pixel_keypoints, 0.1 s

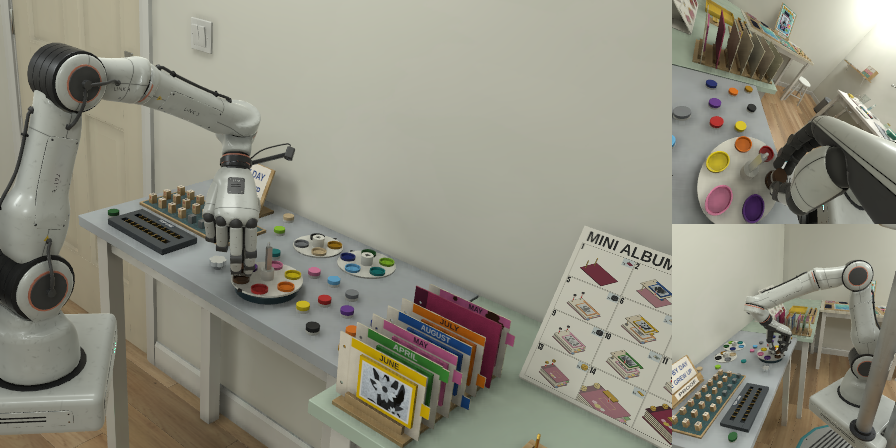R -194 80 1584, -8 91 40, 8 41 -91, 20, tips 22 45 177, 34 86 178, 9 87 178, -14 61 80, -31 59 73. Base. Camera 1595, 8 -91 -40

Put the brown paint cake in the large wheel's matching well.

R408482502405557498406565506t501509498i499495499m500496499r500500500l501500500 B500500500
